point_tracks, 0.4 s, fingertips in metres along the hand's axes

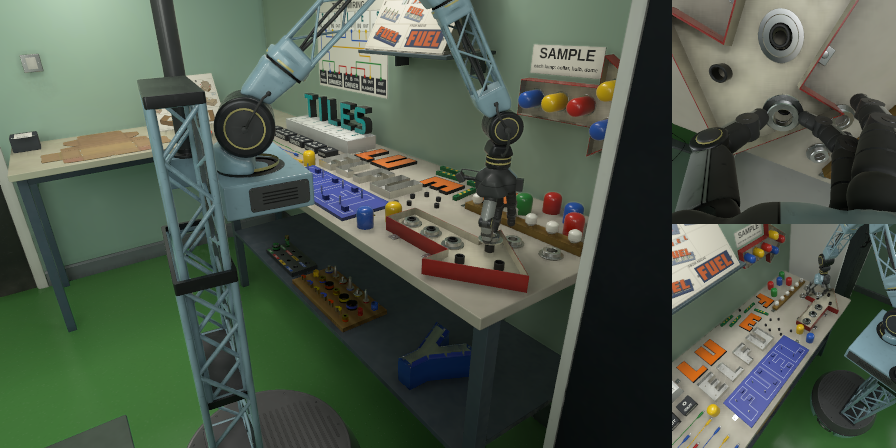R 409 17 1231, 4 91 41, 53 -37 77, 39, tips 0 -33 175, 30 95 176, 0 30 178, -30 95 177. Camera 630, -4 -91 -42
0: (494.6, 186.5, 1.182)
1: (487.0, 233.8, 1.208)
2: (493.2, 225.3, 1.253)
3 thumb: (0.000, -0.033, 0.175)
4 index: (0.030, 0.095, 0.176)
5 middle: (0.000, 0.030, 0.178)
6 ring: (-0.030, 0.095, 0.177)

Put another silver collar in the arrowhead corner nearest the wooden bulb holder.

0: (494.0, 189.3, 1.188)
1: (487.2, 235.2, 1.220)
2: (491.8, 228.7, 1.254)
3 thumb: (0.000, -0.025, 0.174)
5 middle: (0.000, 0.017, 0.174)
6 ring: (-0.030, 0.094, 0.177)
